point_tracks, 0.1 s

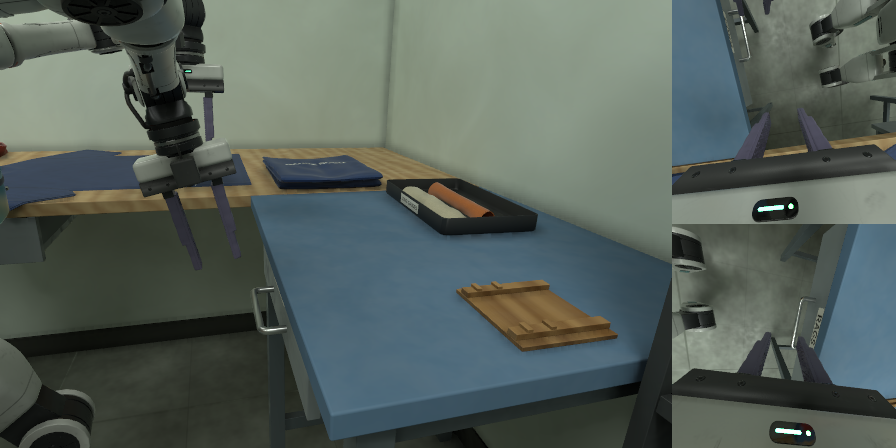R -184 47 677, 20 91 36, 94 -28 19, 48. L -277 -134 854, 0 98 21, -97 5 -25, 51. Base. Camera 1087, 3 -95 -31
0: (190.3, 179.6, 0.634)
1: (192.9, 260.2, 0.671)
2: (236.9, 247.1, 0.684)
10: (187.7, 89.4, 0.829)
11: (172.5, 154.1, 0.845)
12: (210.7, 153.7, 0.863)
base: (0.000, 0.000, 0.000)

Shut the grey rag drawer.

0: (178.1, 157.1, 0.612)
1: (174.0, 242.0, 0.646)
2: (223.6, 231.0, 0.661)
10: (187.7, 89.3, 0.829)
11: (172.6, 154.0, 0.845)
12: (210.8, 153.6, 0.863)
